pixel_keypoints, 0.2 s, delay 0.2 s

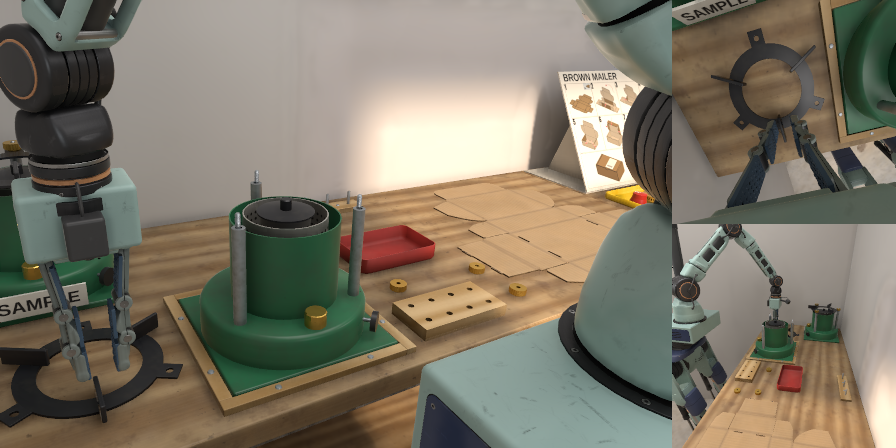R -238 130 541, -4 92 39, 86 -16 48, 24. Base. Camera 398, 5 -92 -39

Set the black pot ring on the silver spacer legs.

R243543498237712498283693498 B500500500
